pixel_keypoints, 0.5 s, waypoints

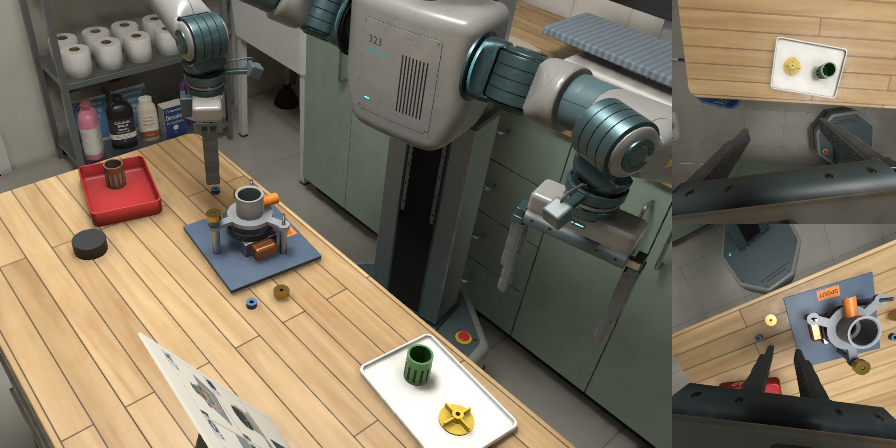R -230 -100 1213, -5 78 62, 16 62 -77, 38. L 291 108 876, -6 78 62, -78 -42 47, 128. Camera 777, 5 -79 -62

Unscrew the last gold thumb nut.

R372356386388437393364461394 L739517500
